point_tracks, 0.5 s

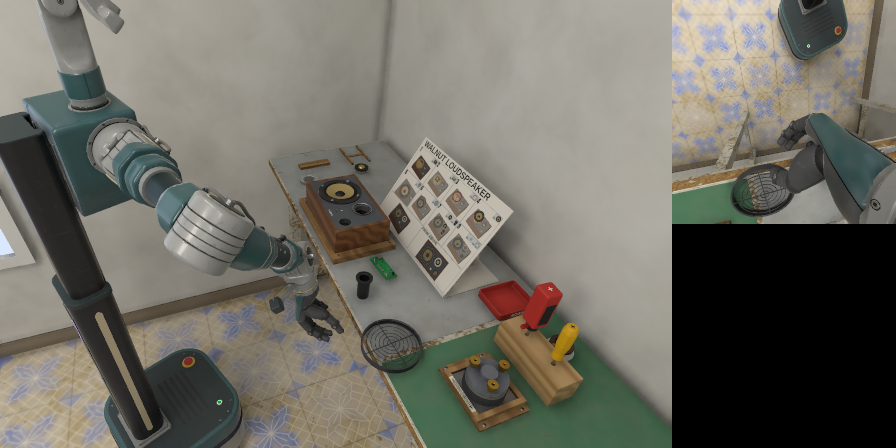R -9 253 1028, 74 64 19, -55 42 72, 36, tips 15 22 124, 23 72 126, 6 72 125, -10 40 67, -21 39 60. Base. Camera 898, 3 -79 -62
0: (292.3, 299.5, 1.004)
1: (337.6, 327.8, 1.008)
2: (324.6, 333.5, 1.048)
3: (0.015, 0.022, 0.124)
4: (0.023, 0.072, 0.126)
5: (0.006, 0.072, 0.125)
6: (-0.010, 0.040, 0.067)
7: (-0.021, 0.039, 0.060)
base: (0.000, 0.000, 0.000)

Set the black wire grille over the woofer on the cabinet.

0: (289.6, 322.6, 0.985)
1: (342.5, 331.8, 1.002)
2: (331.6, 343.0, 1.037)
